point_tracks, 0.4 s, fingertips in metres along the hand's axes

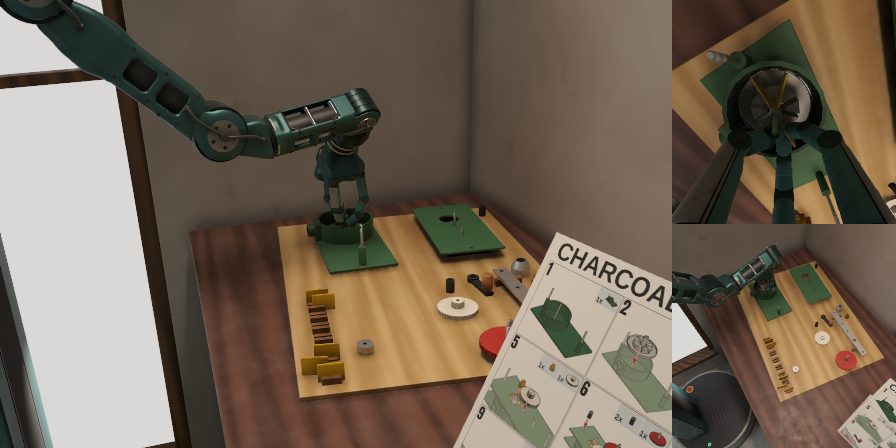R 19 -7 1396, 11 92 38, 66 22 -72, 0, tips 0 -6 152, 9 5 153, -6 3 152. Base. Camera 562, -5 -93 -37
0: (337.9, 162.4, 1.351)
1: (341.0, 218.4, 1.403)
2: (347.6, 220.5, 1.389)
3 thumb: (0.000, -0.006, 0.152)
4 index: (0.009, 0.005, 0.153)
5 middle: (-0.006, 0.003, 0.152)
base: (0.000, 0.000, 0.000)

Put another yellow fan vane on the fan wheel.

0: (337.9, 163.2, 1.352)
1: (340.0, 218.8, 1.406)
2: (348.6, 221.6, 1.388)
3 thumb: (0.000, 0.006, 0.146)
4 index: (-0.008, -0.005, 0.142)
5 middle: (0.008, -0.005, 0.142)
